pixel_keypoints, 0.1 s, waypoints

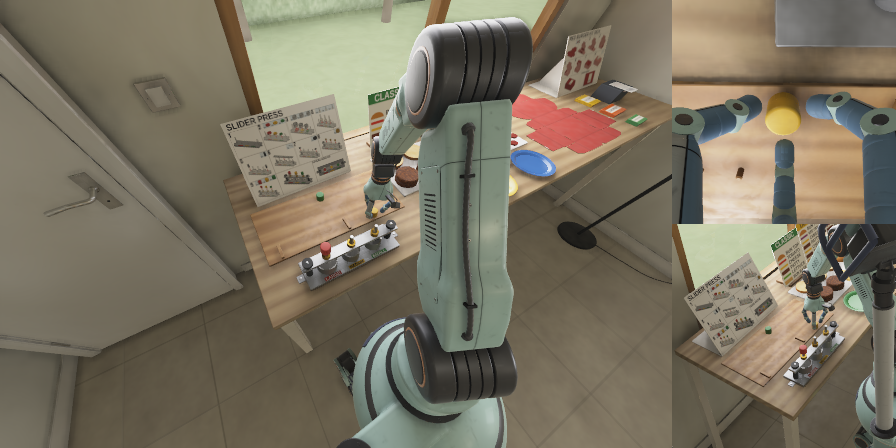R 138 -52 812, 0 58 81, -100 -2 2, 42, tips 0 -29 146, 25 14 146, -25 15 146. Base. Head -30 55. Camera 670, 0 -58 -82

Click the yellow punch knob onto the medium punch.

R542443505543478504529478504t500500500i500500500m500500500 B500500500 E502499
